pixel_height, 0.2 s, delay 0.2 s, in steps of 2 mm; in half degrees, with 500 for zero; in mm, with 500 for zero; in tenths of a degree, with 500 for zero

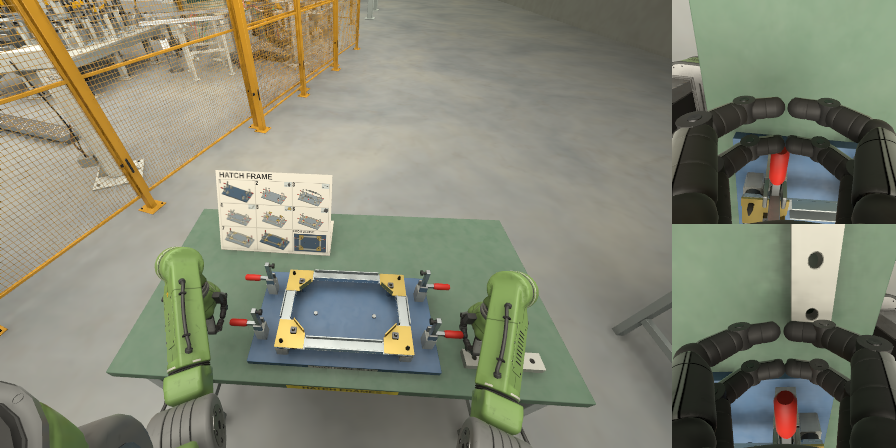R 371 758 312, 0 100 -1, -6 -1 -100, 2, tips 18 -10 131, 18 8 131, -18 8 131, -18 -7 131. L -332 724 352, 0 100 0, -3 0 100, 1, tips 19 10 130, 18 -7 131, -18 -7 130, -18 9 130. Base. Camera 1678, 0 70 71, 100 0 0

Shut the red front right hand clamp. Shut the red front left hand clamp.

R461337465500500500498t500506497i500491496m500491497r500508497 L222324462500509500499t500497499i500505498m500504499r500495499 B500500500
